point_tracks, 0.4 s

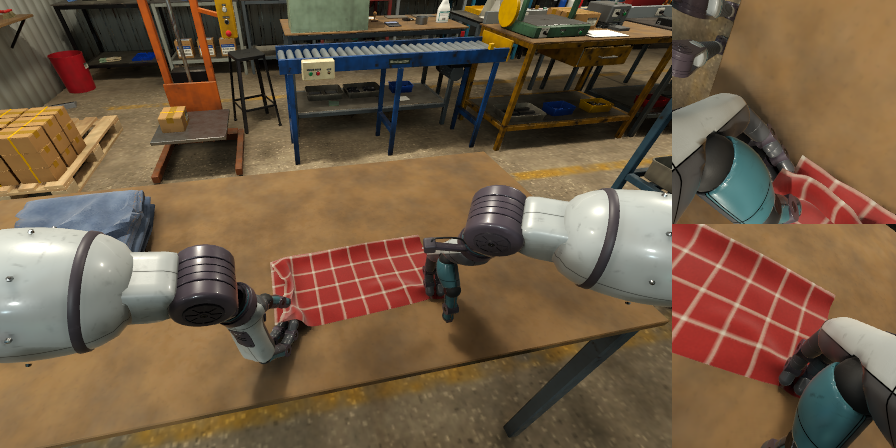R 219 159 676, 2 93 37, -4 -37 93, 65, tips 21 15 153, 30 101 155, 6 100 154. L -103 181 643, 38 -7 92, -5 -100 -5, 22, tips 22 -36 153, 30 -79 155, 6 -79 155. Base. Head -12 41. Camera 599, 0 -75 -66
0: (445.9, 247.2, 0.631)
1: (447.0, 311.6, 0.636)
2: (432.9, 287.6, 0.715)
3: (0.021, 0.015, 0.153)
4: (0.030, 0.101, 0.155)
5: (0.006, 0.100, 0.154)
10: (245.0, 338.2, 0.532)
11: (282.5, 303.8, 0.642)
12: (283.8, 324.5, 0.644)
13: (0.022, -0.036, 0.153)
14: (0.030, -0.079, 0.155)
15: (0.006, -0.079, 0.155)
base: (0.000, 0.000, 0.000)
head: (-0.202, 0.721)

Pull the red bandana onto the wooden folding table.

0: (445.5, 248.2, 0.635)
1: (447.1, 312.7, 0.638)
2: (432.9, 288.4, 0.719)
4: (0.030, 0.105, 0.155)
10: (244.3, 338.6, 0.530)
11: (281.9, 305.1, 0.641)
12: (283.0, 325.0, 0.642)
13: (0.021, -0.038, 0.154)
14: (0.030, -0.078, 0.154)
